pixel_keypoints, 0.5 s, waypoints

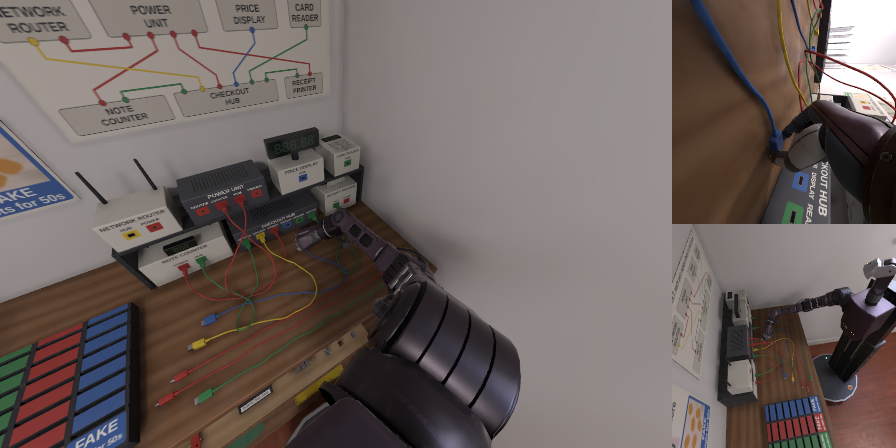R -123 70 793, -47 13 87, -74 48 -47, 8, tips 15 25 104, 13 54 107, 6 38 53, -9 36 47, -18 35 43. Base. Head -52 45. Camera 622, 0 -71 -71

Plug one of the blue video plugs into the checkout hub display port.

R477525500469524504460532497t500490500i500510499m500499502r500500502l501499501 E501500
